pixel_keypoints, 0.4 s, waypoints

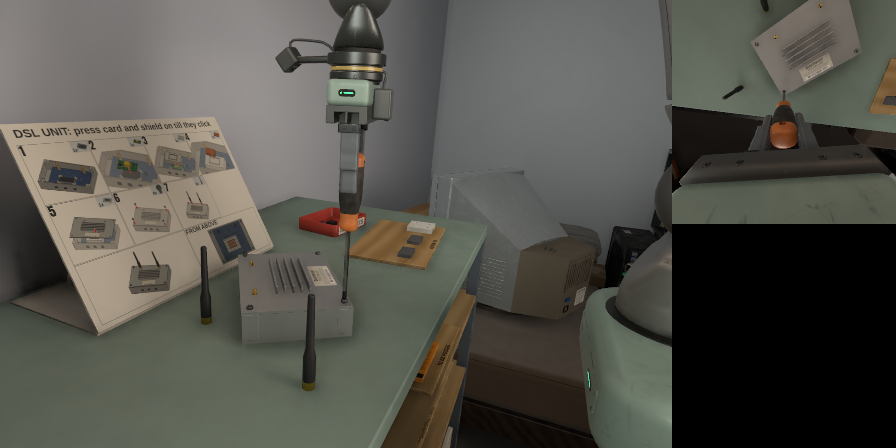R 20 -56 574, -4 96 28, 21 -26 94, 31. Base. Camera 322, 4 -96 -28

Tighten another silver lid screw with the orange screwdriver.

R518291502499438528528437474
